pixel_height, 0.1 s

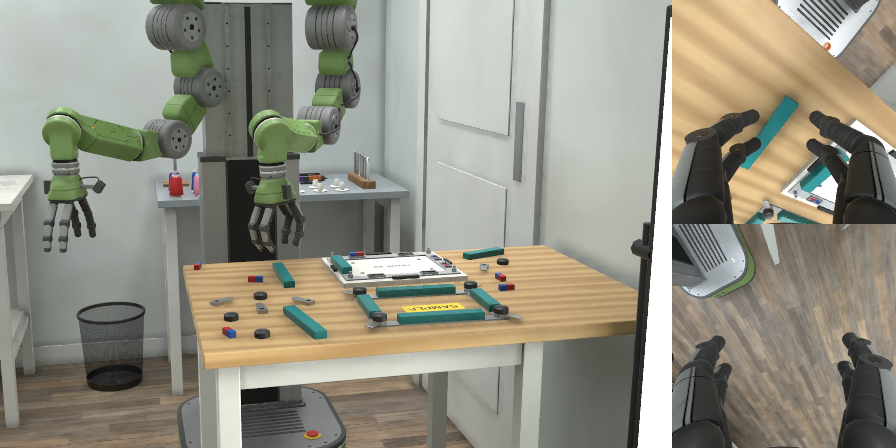R -604 436 1920, 0 100 0, -16 1 -99, 126, tips 18 -74 147, 18 74 147, -18 74 147, -18 -74 147. L -130 441 1906, 6 100 0, 69 -4 72, 55, tips 19 36 146, 18 -35 146, -18 -35 146, -18 36 146. Base. Camera 509, 0 20 98, 100 0 0

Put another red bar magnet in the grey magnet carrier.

R070238073m500500500 L251241067498471498500t500500500i500500500m500500500r500500500 B500500500
